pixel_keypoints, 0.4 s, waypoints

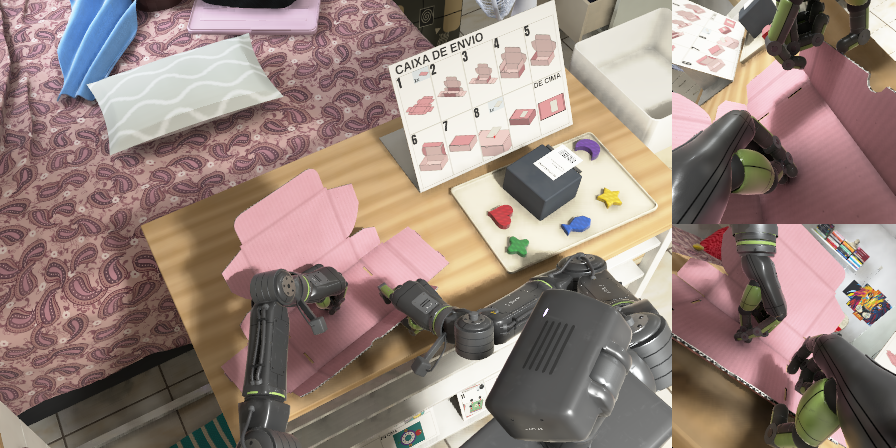R 117 174 1469, -22 27 94, -63 -77 8, 23, tips 16 21 105, 16 75 108, 6 44 74, -10 40 66, -21 39 60. L -7 170 1521, 9 55 83, -75 59 -30, 0, tips 13 -57 117, 20 -40 120, 5 -39 119, -10 -43 56, -22 -42 51. Base. Camera 1347, -5 -58 -81

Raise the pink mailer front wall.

R560584511552622508536594511t502500501m500500500r500500499l500500500 L490589508491638507500625508t505491495i500502500m501501500r500500500l501501500 B500500500
